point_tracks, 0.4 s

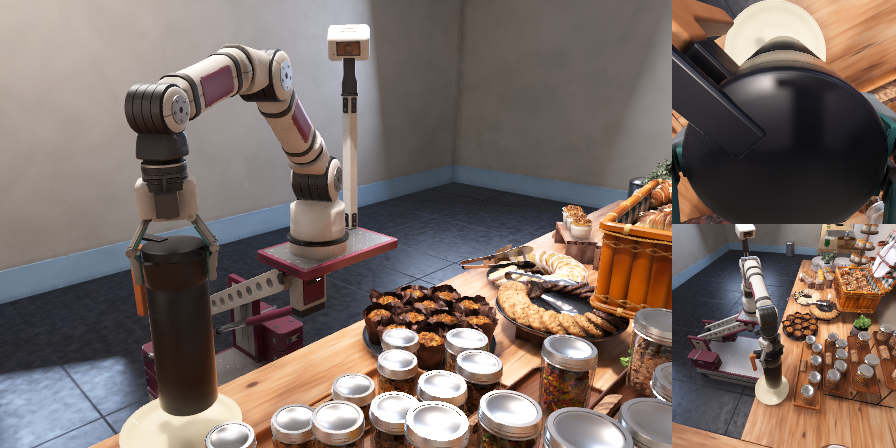R -245 75 819, 1 96 29, 96 -9 25, 93. Camera 608, -1 -95 -30
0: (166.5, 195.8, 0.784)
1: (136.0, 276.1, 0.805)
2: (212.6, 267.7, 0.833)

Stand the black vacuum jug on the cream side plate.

0: (164.1, 212.8, 0.789)
1: (140.4, 291.4, 0.813)
2: (204.1, 283.9, 0.836)
